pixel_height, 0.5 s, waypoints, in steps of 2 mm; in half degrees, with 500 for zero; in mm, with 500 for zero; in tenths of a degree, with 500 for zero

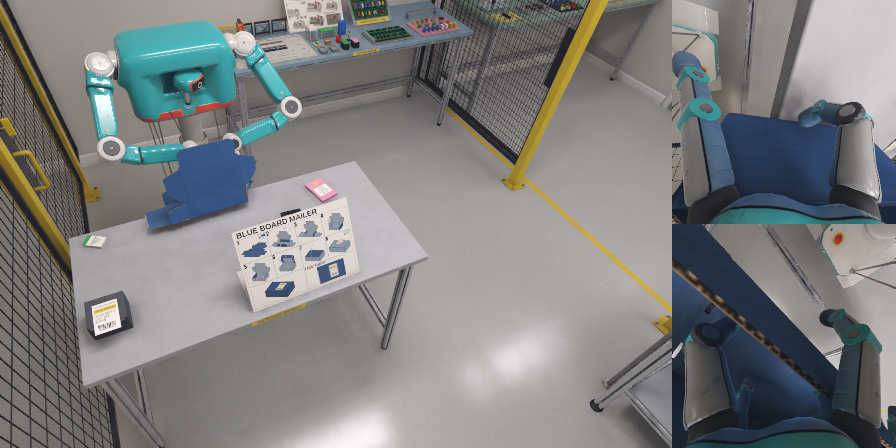R -501 1326 1355, 12 96 -24, 87 1 50, 101, tips 0 -57 123, 56 0 123, 0 57 123, -59 0 123. L -354 1321 1399, 10 93 -36, 99 -13 -6, 46, tips 0 28 111, 95 0 110, 0 -31 112, -96 0 109. Base. Camera 2185, 4 74 68, 100 -5 0

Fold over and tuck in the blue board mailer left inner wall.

R203197425517501510485t500504501i500500500m500489501r515500501 L240190431516500508494t500492500i502500498m500499501r498500498 B500500500
